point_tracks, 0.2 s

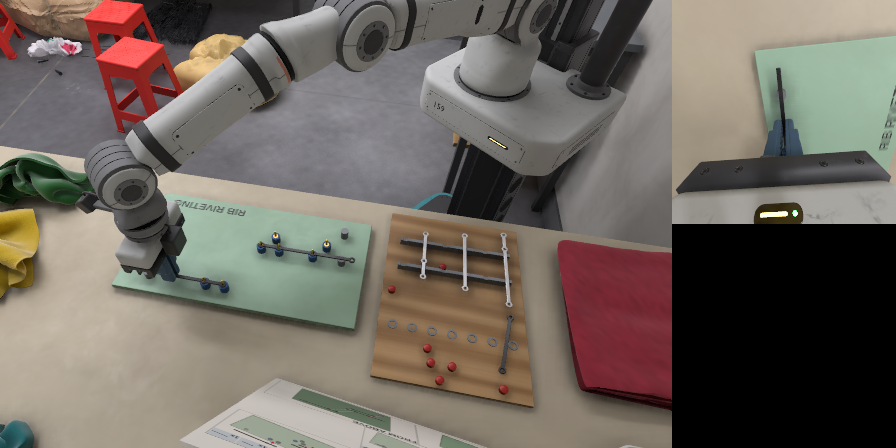R -277 79 716, -3 63 77, 19 -76 62, 4. Base. Camera 650, 2 -63 -77
0: (146.2, 225.3, 0.623)
1: (165.7, 276.5, 0.708)
2: (171.9, 264.4, 0.723)
base: (0.000, 0.000, 0.000)

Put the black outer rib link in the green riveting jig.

0: (146.4, 225.6, 0.624)
1: (164.2, 280.5, 0.704)
2: (174.3, 261.1, 0.729)
